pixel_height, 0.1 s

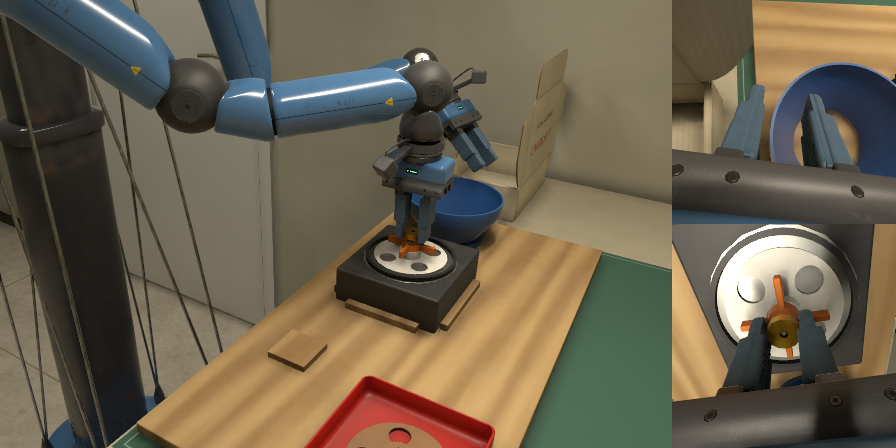R 130 431 824, 0 100 0, -87 0 50, 27. L 291 408 1077, 54 67 -51, -69 0 -73, 35. Base. Camera 557, 1 46 89, 100 -2 0

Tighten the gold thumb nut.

R412230127500555500473 L482160149 B500500500
